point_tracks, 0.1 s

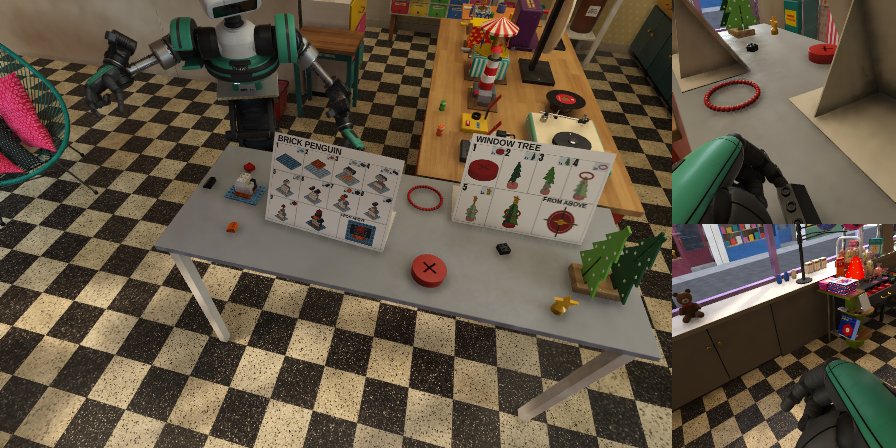R -686 -341 1076, 31 94 11, -89 33 -31, 29, tips 15 16 124, 15 77 125, 7 43 74, -10 40 66, -21 39 60. L 44 -220 1356, -27 90 33, -86 -38 33, 26, tips 15 -17 125, 15 -73 125, 6 -44 67, -10 -40 60, -20 -37 55. Base. Camera 929, 1 -66 -75
0: (92.5, 70.8, 1.063)
1: (116.6, 108.2, 1.083)
2: (99.1, 112.0, 1.068)
3: (0.015, 0.016, 0.124)
4: (0.015, 0.077, 0.125)
5: (0.007, 0.043, 0.074)
6: (-0.010, 0.040, 0.066)
7: (-0.021, 0.039, 0.060)
10: (355.8, 134.1, 1.316)
11: (341.3, 163.2, 1.363)
12: (351.9, 167.2, 1.348)
13: (0.015, -0.017, 0.125)
14: (0.015, -0.073, 0.125)
15: (0.006, -0.044, 0.067)
16: (-0.010, -0.040, 0.060)
17: (-0.020, -0.037, 0.055)
base: (0.000, 0.000, 0.000)

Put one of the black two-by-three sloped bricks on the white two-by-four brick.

0: (92.0, 71.0, 1.063)
1: (116.2, 108.4, 1.083)
2: (98.6, 112.2, 1.068)
3: (0.015, 0.017, 0.124)
10: (355.5, 134.0, 1.316)
11: (342.7, 163.8, 1.360)
12: (349.9, 166.5, 1.350)
13: (0.018, -0.051, 0.114)
14: (0.020, -0.039, 0.113)
17: (-0.019, -0.037, 0.056)
base: (0.002, -0.034, 0.052)
